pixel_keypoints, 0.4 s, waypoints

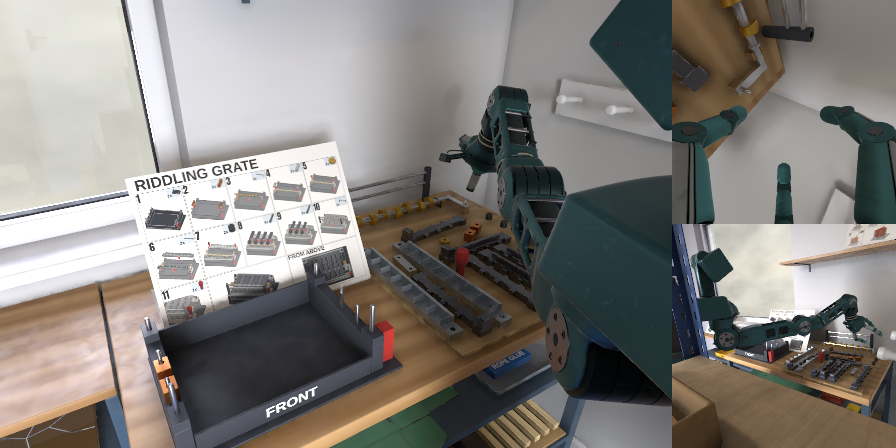R 359 -144 1140, 19 15 97, 41 -91 6, 96, tips 0 -57 153, 48 28 152, -48 28 152. Base. Camera 562, -1 -89 -46

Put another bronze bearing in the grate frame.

R651397506628448506666403497t500501500i501500500m499500500 B500500500
